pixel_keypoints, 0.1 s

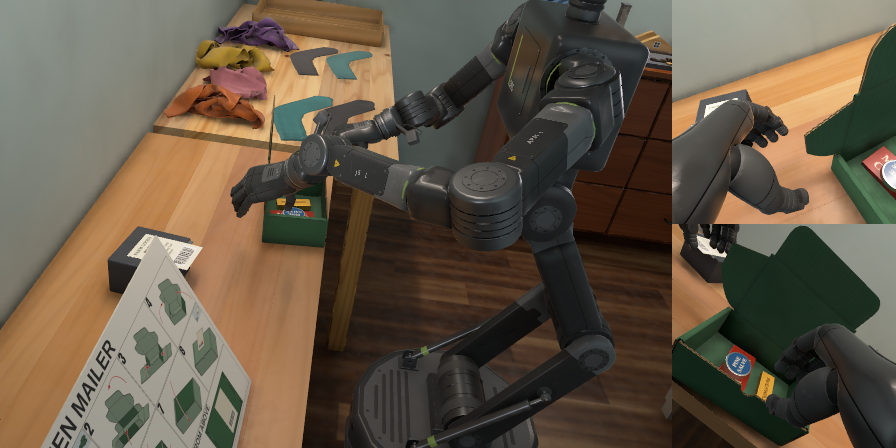R -6 -121 1423, -46 78 43, -88 -31 -37, 27, tips 15 26 125, 21 68 125, 4 67 125, -12 68 122, -27 70 109. L -134 -42 1223, -9 52 85, 99 15 1, 67, tips 15 -6 124, 21 -87 125, 4 -88 125, -13 -87 122, -28 -90 109. Base. Camera 1580, 13 -84 -53

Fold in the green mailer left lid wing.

R522353501505426501487414502t500500500i500500500m500500500r500500500l500500500 L402408496428469495384456499t500500500i500500500m500500500r500500500l500500500
